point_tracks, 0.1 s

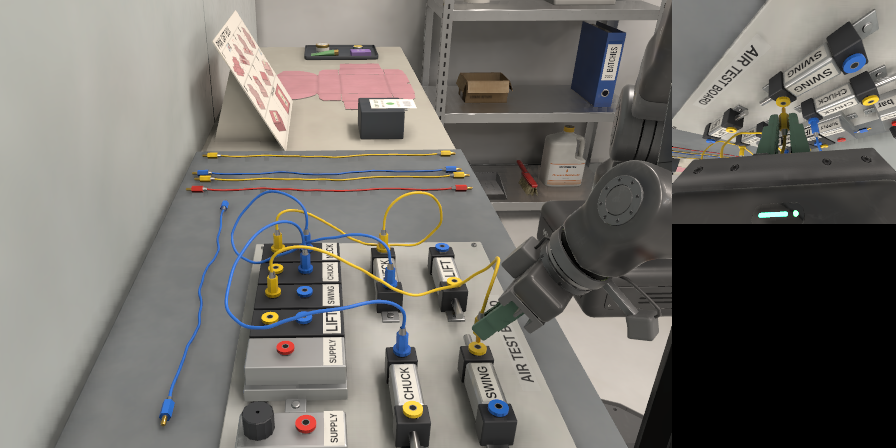R 176 114 713, -47 57 68, -58 38 -72, 12. Base. Camera 524, 0 -88 -47
0: (562.9, 267.9, 0.632)
1: (493.6, 315.3, 0.725)
2: (482.4, 329.4, 0.702)
base: (0.000, 0.000, 0.000)

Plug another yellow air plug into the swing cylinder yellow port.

0: (561.0, 276.9, 0.637)
1: (490.3, 325.2, 0.726)
2: (483.2, 334.2, 0.711)
